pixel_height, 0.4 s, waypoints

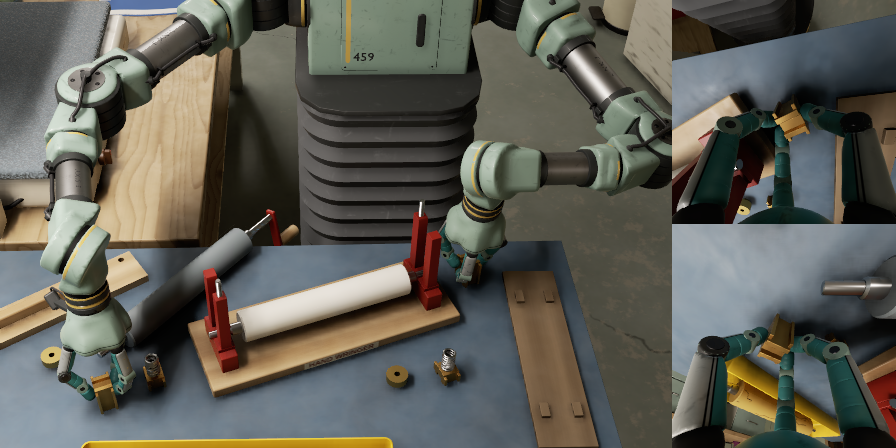R -314 1110 847, 7 98 -16, 93 0 37, 18, tips 0 -29 147, 8 8 144, -7 8 144. L 213 1111 1089, -7 98 16, 92 0 38, 21, tips 0 29 146, 11 -8 144, -10 -8 144. Base. Camera 1148, 0 68 73, 100 -1 0

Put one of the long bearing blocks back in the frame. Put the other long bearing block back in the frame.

R110384039500500500485t500509497i497494497m503493497 L463265037500500500485t500491497i500506499m500508498 B500500500
